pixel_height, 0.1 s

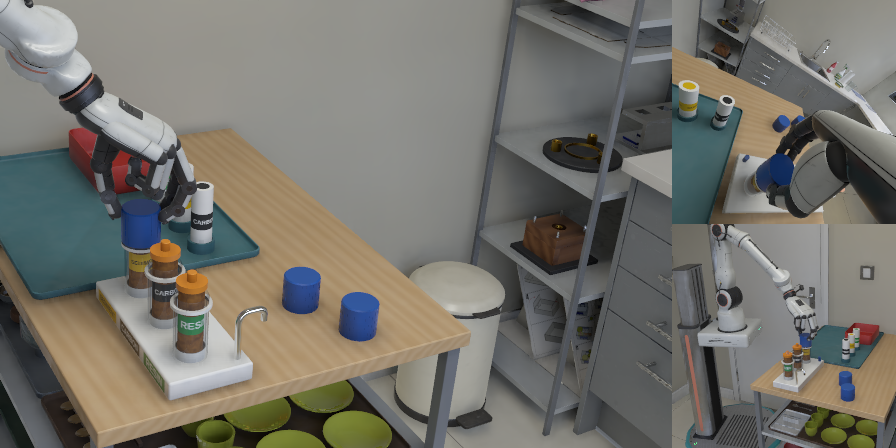R -233 738 1444, 0 100 -1, 99 0 15, 50, tips 22 31 176, 34 102 178, 8 103 177, -14 60 79, -31 60 73. Base. Camera 915, 4 46 89, 100 -8 0

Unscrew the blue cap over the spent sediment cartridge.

R139206177500500499485t501526493i498487497m500488496r500500500l501500500 B500500500
